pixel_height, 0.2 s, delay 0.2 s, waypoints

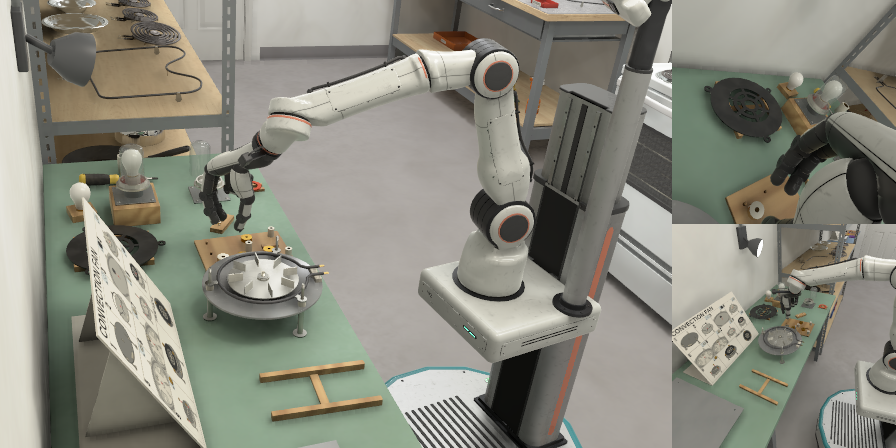R -169 787 1420, 0 100 -2, -82 1 57, 36, tips 21 38 177, 34 95 178, 9 95 178, -14 57 94, -30 55 85. Base. Camera 919, 4 48 88, 100 -8 0

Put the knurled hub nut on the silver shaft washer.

R227225104500512500501t500500500i500500500m500500500r500500499l501500499 B500500500
